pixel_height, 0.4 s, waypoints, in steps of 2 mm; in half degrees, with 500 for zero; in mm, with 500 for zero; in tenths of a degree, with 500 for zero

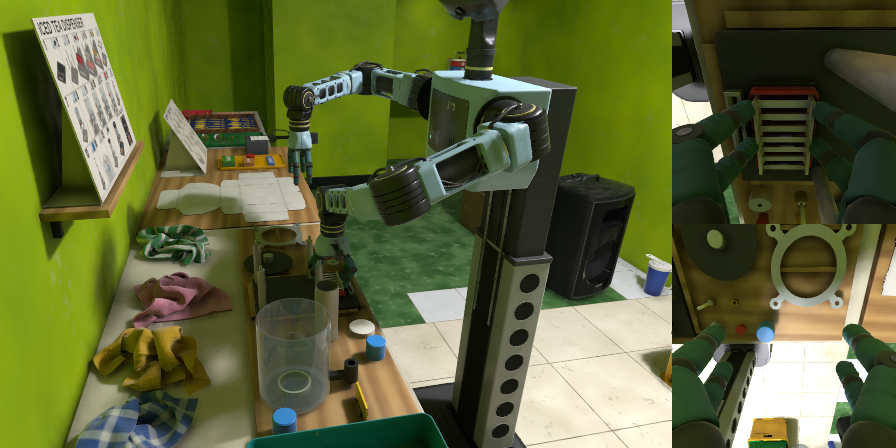R -98 462 1420, 0 100 0, -22 0 98, 96, tips 19 -56 132, 19 56 132, -19 56 132, -19 -56 132. L 2 641 1112, 1 100 1, -98 1 -21, 45, tips 18 30 131, 19 -31 131, -19 -30 131, -19 30 131. Base. Camera 1484, 1 40 92, 100 -2 0

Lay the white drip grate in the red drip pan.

Rt500500500i500500500m500499500r500500500 L331280421500501500499t500501500i500499500m500499500r500501500 B500500500
